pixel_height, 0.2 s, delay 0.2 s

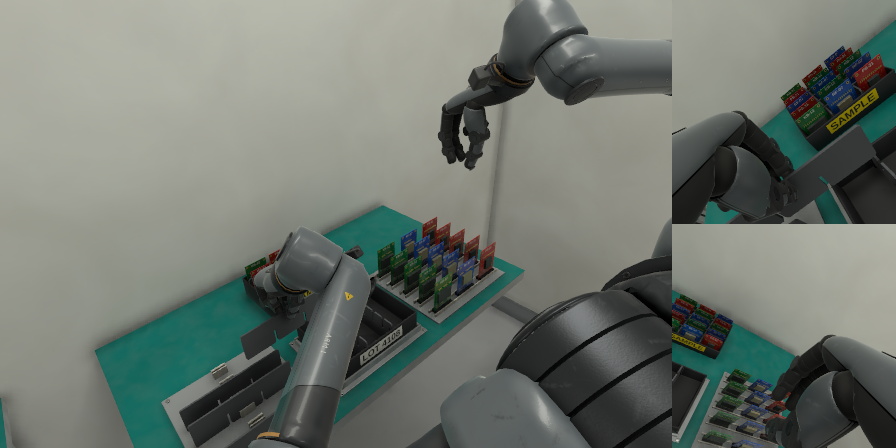R 183 277 641, 0 100 0, -42 0 91, 17, tips 17 30 124, 25 64 125, 6 64 124, -13 40 67. L -130 513 563, -5 100 6, 63 8 -77, 0, tips 16 -41 123, 24 -54 124, 6 -54 124, -13 -42 57. Camera 643, -5 52 86, 100 9 0

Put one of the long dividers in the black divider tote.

R462156365500500500501t500500500i500500500m500499500r500500500 L342301129500500500500t506467483i499518491m500515491r500501500
